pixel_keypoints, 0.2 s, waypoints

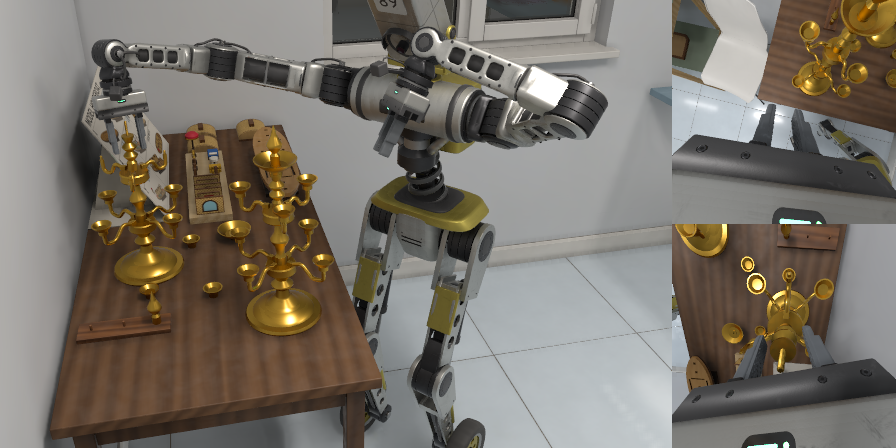R -475 -179 1593, 10 93 34, -88 25 -41, 51. L 91 -146 1337, -41 88 23, -24 -35 91, 24. Base. Camera 1743, -1 -87 -50

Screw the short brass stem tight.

R285306490309378499278386499 L573300500 B500500500
